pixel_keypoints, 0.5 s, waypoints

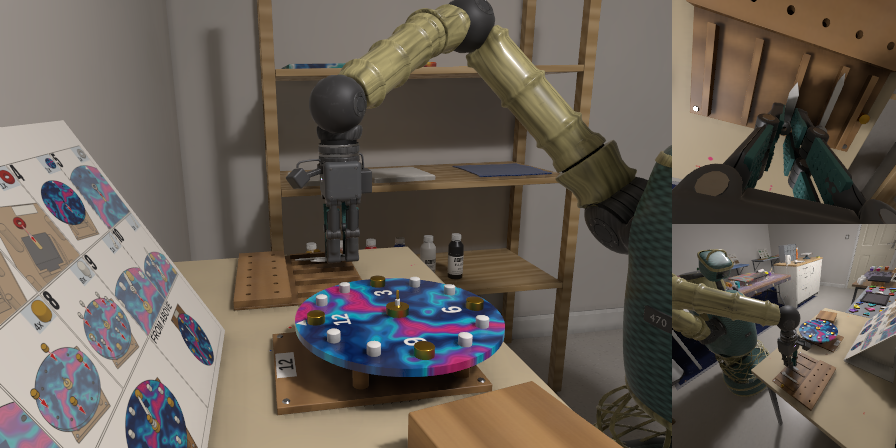R 9 41 812, 3 97 26, -14 -25 96, 11. Camera 284, -2 -97 -25

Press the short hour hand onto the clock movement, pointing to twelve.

R529371248532516258528508260
